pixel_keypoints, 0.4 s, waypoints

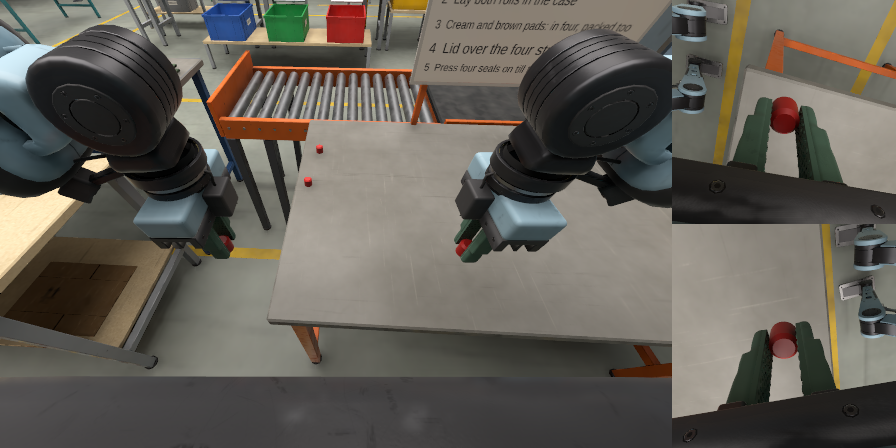R 190 32 346, 0 62 78, -1 78 -62, 21. L -163 27 348, 0 60 80, 0 -80 60, 21. Base. Head 0 53. Camera 480, 0 -60 -80

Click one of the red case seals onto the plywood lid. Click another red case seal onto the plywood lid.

R679438498628523481633541518 L344434497389518481385535516 B498457499
